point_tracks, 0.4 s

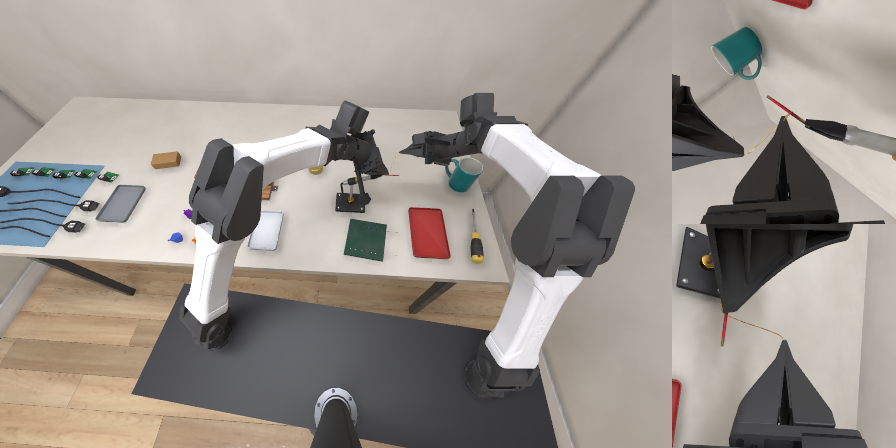R 186 -199 684, -52 -7 85, 3 -100 -6, 0. L 142 -148 702, 69 -3 72, -68 30 67, 0. Camera 1491, 0 -52 -85
0: (440.4, 141.9, 0.582)
1: (402.0, 154.8, 0.685)
2: (402.4, 147.5, 0.684)
10: (358.6, 165.0, 0.616)
11: (382.2, 172.5, 0.709)
12: (387.9, 169.4, 0.696)

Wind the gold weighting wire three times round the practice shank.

0: (446.0, 158.2, 0.548)
1: (405.2, 169.2, 0.652)
2: (405.6, 161.6, 0.651)
10: (358.5, 165.0, 0.616)
11: (382.2, 172.5, 0.709)
12: (387.9, 169.4, 0.696)
